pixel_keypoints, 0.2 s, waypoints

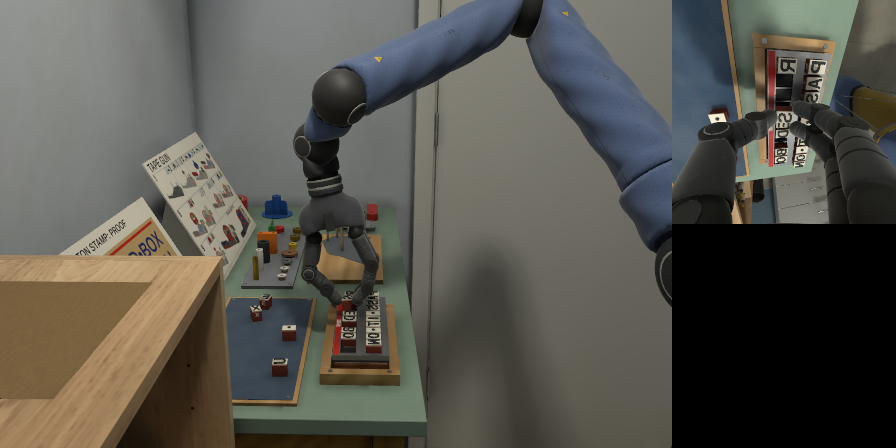R 18 119 1111, 19 96 19, 98 -18 -10, 17, tips 0 -20 176, 15 20 178, -15 19 178. Base. Camera 523, -1 -96 -29

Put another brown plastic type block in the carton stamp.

R497509503504609502516606503t500506498i500494498m500495498
